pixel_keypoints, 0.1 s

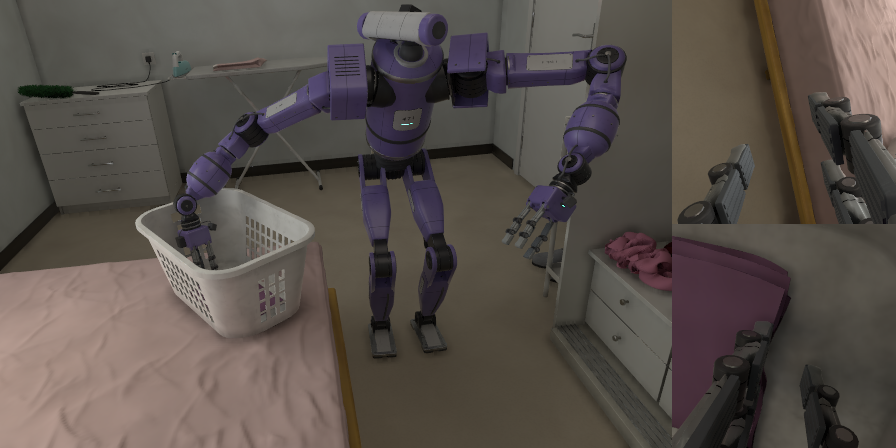R -453 168 1771, 21 94 26, -62 -8 78, 30. L 491 56 1338, -58 82 -7, -76 -56 -33, 50. Camera 1375, -7 -90 -43

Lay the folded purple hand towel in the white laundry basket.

R360521499372571500366567500
